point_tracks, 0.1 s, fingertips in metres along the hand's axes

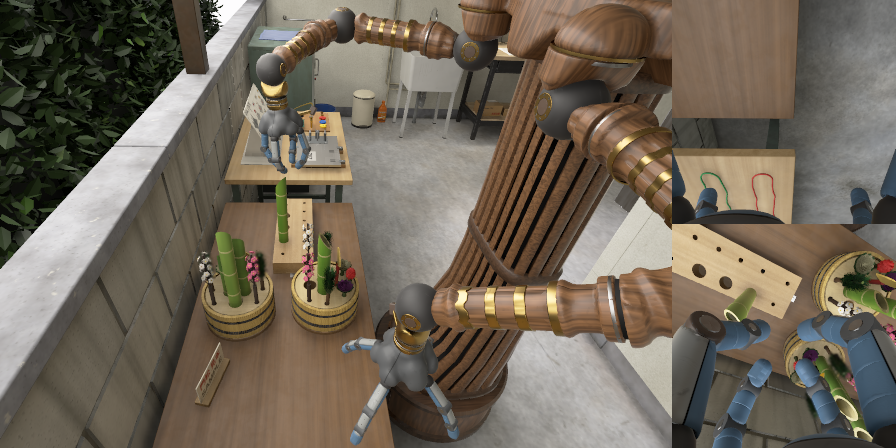R -152 -192 1159, 8 80 60, -27 59 -76, 47, tips 0 -33 179, 33 0 178, 0 33 179, -33 0 178. L 129 364 805, -5 78 62, 65 -44 61, 195, tips 0 136 159, 138 0 162, 0 -138 162, -138 0 162. Base. Camera 1004, 5 -79 -62
0: (280.5, 126.0, 1.087)
1: (290.7, 157.5, 1.184)
2: (283.0, 167.3, 1.133)
3 thumb: (0.000, -0.033, 0.179)
4 index: (0.033, 0.000, 0.178)
5 middle: (0.000, 0.033, 0.179)
6 ring: (-0.033, 0.000, 0.178)
10: (402.5, 358.5, 0.731)
11: (418.8, 356.1, 0.871)
12: (364.0, 427.3, 0.739)
13 thumb: (0.000, 0.136, 0.159)
14 index: (0.138, 0.000, 0.162)
15 middle: (0.000, -0.138, 0.162)
16 ring: (-0.138, 0.000, 0.162)
base: (0.000, 0.000, 0.000)

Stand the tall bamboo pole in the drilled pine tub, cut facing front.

0: (275.1, 125.6, 1.132)
1: (285.6, 156.2, 1.228)
2: (277.4, 165.4, 1.178)
5 middle: (0.000, 0.034, 0.179)
6 ring: (-0.034, 0.000, 0.179)
10: (402.4, 358.6, 0.731)
11: (418.7, 356.2, 0.872)
12: (363.9, 427.4, 0.740)
14 index: (0.138, 0.001, 0.162)
16 ring: (-0.137, 0.000, 0.161)
